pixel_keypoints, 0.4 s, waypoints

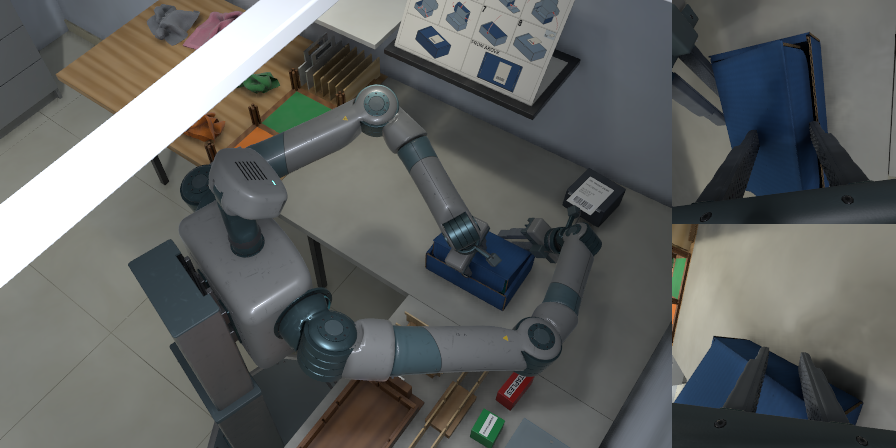R 466 44 1827, -44 1 90, 70 63 34, 39. L 356 90 1741, 30 28 91, -52 85 -9, 66. Base. Camera 1598, -8 -58 -81

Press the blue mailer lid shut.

R702523500665514500676532499 L630534500624583498646523502 B500500500
